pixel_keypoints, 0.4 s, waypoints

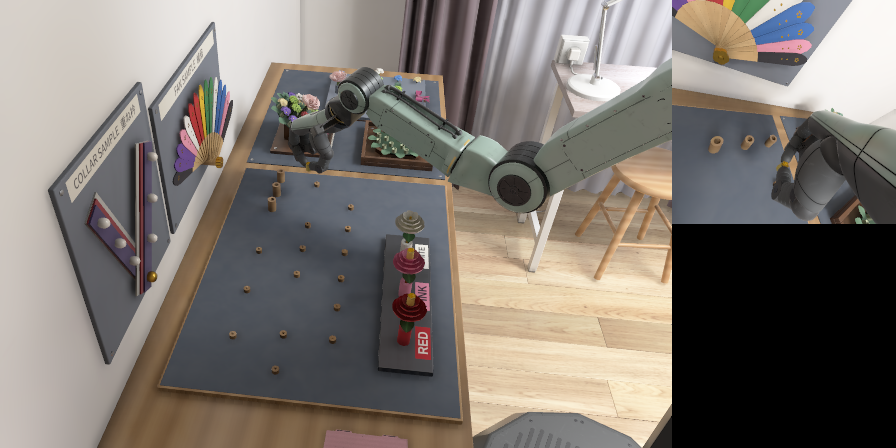R -59 -126 1324, -4 78 63, -66 -49 56, 0, tips 22 41 128, 25 67 130, 8 53 77, -13 51 68. Base. Camera 809, 4 -78 -63

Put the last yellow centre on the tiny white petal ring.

R501349445500425450496422447t501504498i501495498m500500500r500500500 B500500500
